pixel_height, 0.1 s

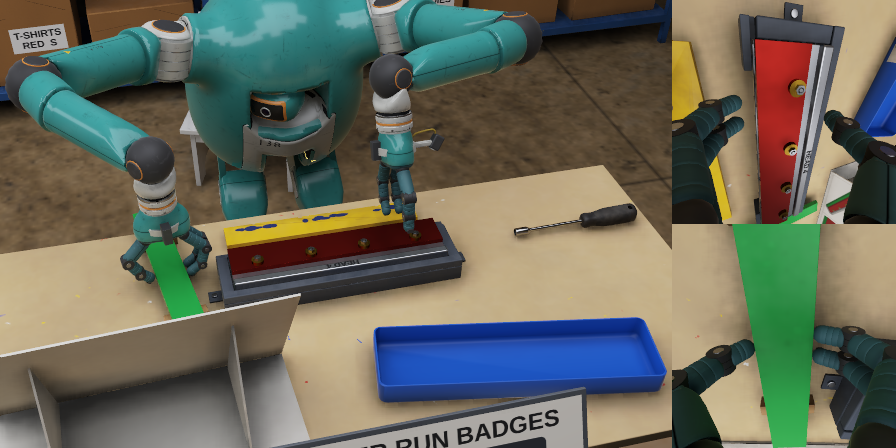R -284 1005 1107, 1 100 0, 92 -1 39, 52, tips 0 -35 133, 12 33 133, -12 34 133. L 103 934 1177, 8 94 -33, 22 -34 -91, 80, tips 0 49 146, 12 -48 147, -12 -48 146. Base. Camera 1021, 0 63 78, 100 1 0

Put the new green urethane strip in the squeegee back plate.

R170274014500500500496t500501498i500496497m500496497 L399213087500500500499t500500500i500501500m500500500
